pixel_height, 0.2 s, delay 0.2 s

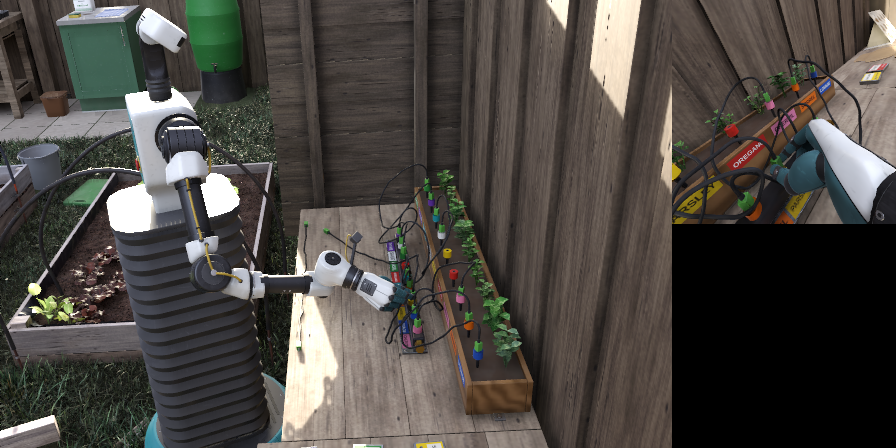R 135 999 1471, 80 52 30, 42 -11 -90, 0, tips 20 35 123, 16 56 125, 7 45 63, -10 43 56, -22 42 51. Base. Camera 1066, -3 47 88, 100 6 0

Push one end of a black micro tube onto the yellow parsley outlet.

R409294068501500501506t494495501i499506500m499499510r500498506l501497507 B500500500
